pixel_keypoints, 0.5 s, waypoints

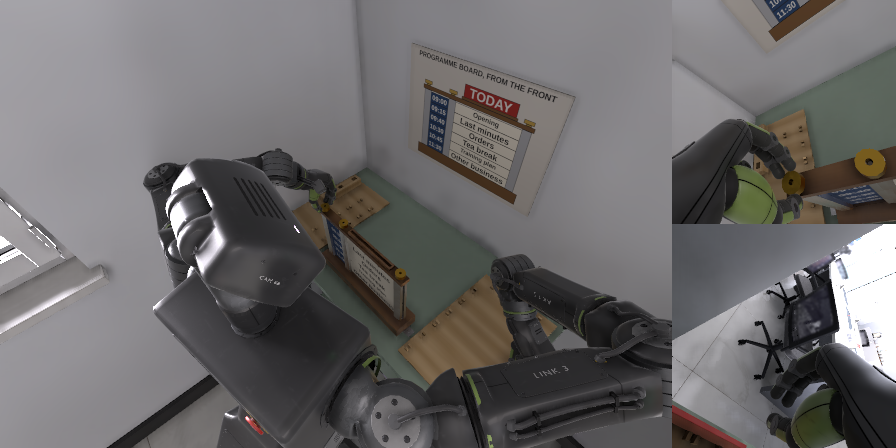R 384 311 743, -16 84 52, 52 52 -68, 13, tips 15 33 124, 24 61 125, 6 60 125, -10 40 66, -21 39 60. L -34 -55 990, 12 67 73, -59 64 -49, 23, tips 15 -28 124, 24 -66 125, 6 -66 125, -9 -40 66, -21 -39 60. Base. Camera 939, -12 -67 -73

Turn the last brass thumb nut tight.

R710663500t500500500i500501500m500500500r500500500l500500500 L481422505486476509490467501t503472490i498514496m499513495r500500497l500500497 B500500500
